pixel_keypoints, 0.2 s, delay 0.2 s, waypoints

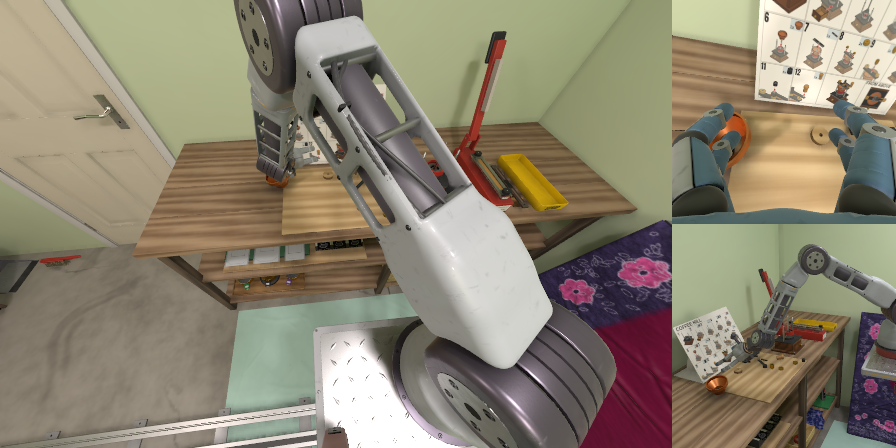R -145 -246 833, 6 -34 94, 97 -20 -14, 111, tips 19 -64 147, 18 63 147, -18 64 147, -18 -63 147. Base. Head -6 54. Camera 672, 0 -58 -81

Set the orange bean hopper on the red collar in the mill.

R434414547425419532453401551t500500500i500500500m500500500r500500500 B500500500 E500500
